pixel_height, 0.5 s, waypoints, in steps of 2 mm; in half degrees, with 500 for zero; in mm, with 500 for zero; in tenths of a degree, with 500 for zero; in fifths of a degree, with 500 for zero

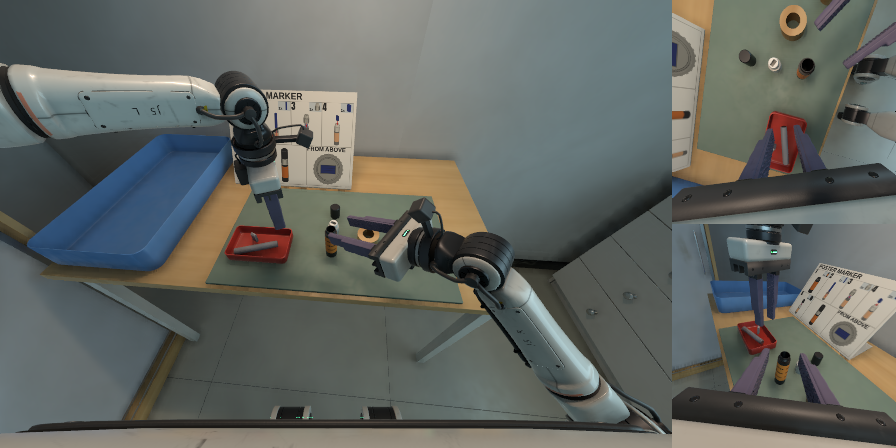R 18 373 310, -69 44 58, 64 -1 77, 54. L -136 382 358, -1 100 7, 32 7 -94, 37. Base. Head 0 49. Camera 1278, 0 75 66, 100 0 0

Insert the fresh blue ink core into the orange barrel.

R367221466493489490494 L288219452524492439527 B500500500
